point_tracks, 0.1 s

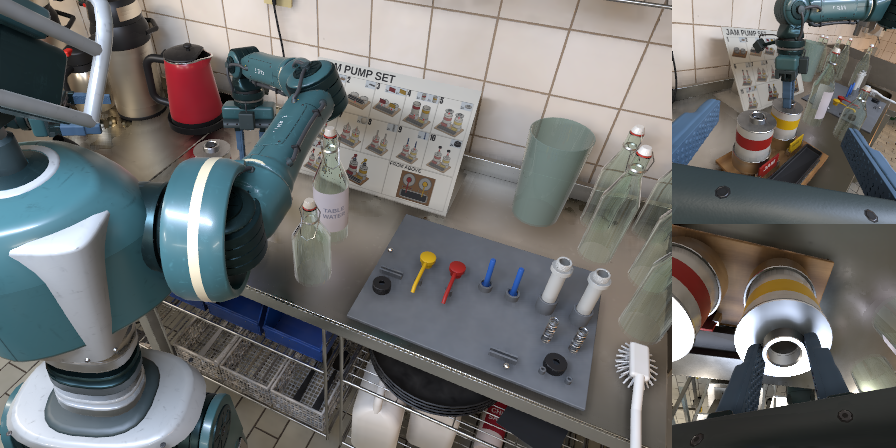R -191 -158 1156, -1 86 52, 100 2 -2, 37. L -498 -234 1061, 98 -4 18, 16 68 -72, 110. Base. Camera 819, 0 -73 -68
0: (247.9, 103.2, 1.094)
1: (239.8, 154.0, 1.156)
2: (264.5, 154.4, 1.155)
10: (37.1, 112.4, 1.038)
11: (93.5, 129.1, 1.014)
12: (104.2, 97.0, 1.107)
base: (0.000, 0.000, 0.000)

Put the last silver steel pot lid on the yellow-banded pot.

0: (248.1, 103.8, 1.094)
1: (236.7, 154.6, 1.156)
2: (267.9, 155.1, 1.155)
10: (37.2, 112.4, 1.039)
11: (93.6, 129.1, 1.014)
12: (104.2, 97.1, 1.107)
